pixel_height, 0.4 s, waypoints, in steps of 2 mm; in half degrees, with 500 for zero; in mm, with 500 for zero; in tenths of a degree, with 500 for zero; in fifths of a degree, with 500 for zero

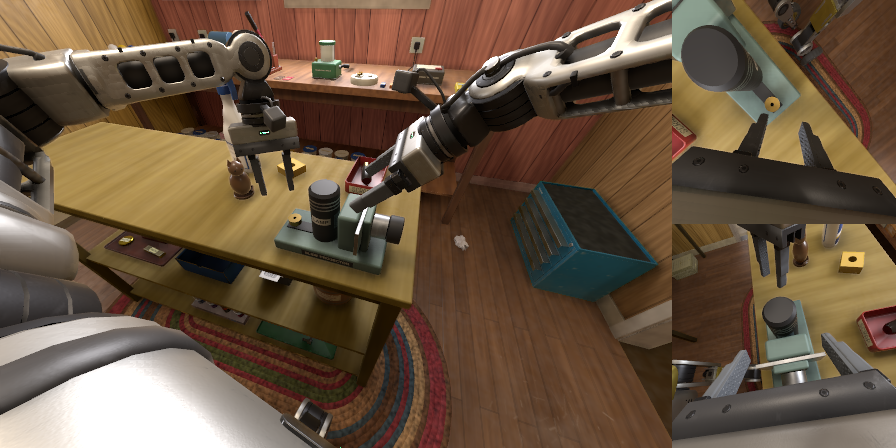R 53 224 320, -65 73 21, 31 0 95, 100. L -120 266 376, 7 98 -20, -95 1 -30, 44. Base. Head 27 45. Camera 1296, 0 71 71, 100 0 0

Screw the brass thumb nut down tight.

R380176545500500500500 L263171530500500500500 B500500500 E500499
